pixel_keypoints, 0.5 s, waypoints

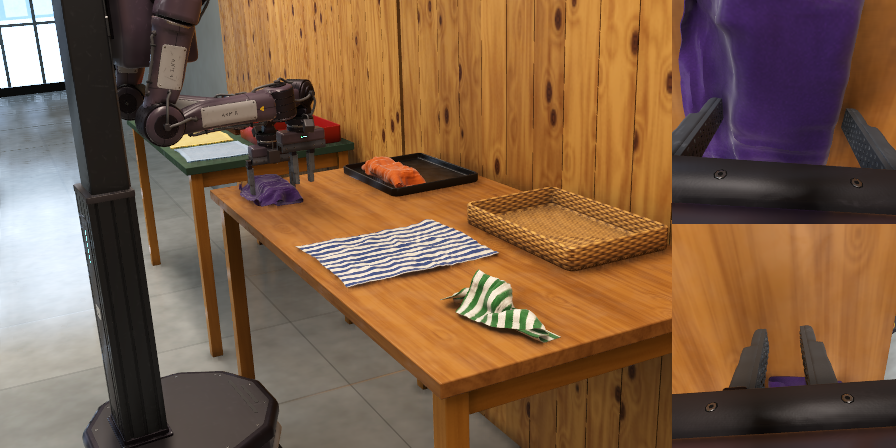R -80 -115 1994, 6 95 30, -92 17 -35, 27. L -174 -101 2225, 6 95 31, 93 -16 33, 104. Base. Camera 588, -6 -95 -30

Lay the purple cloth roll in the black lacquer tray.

R463358500 L434380501458439500418449501 B500499500
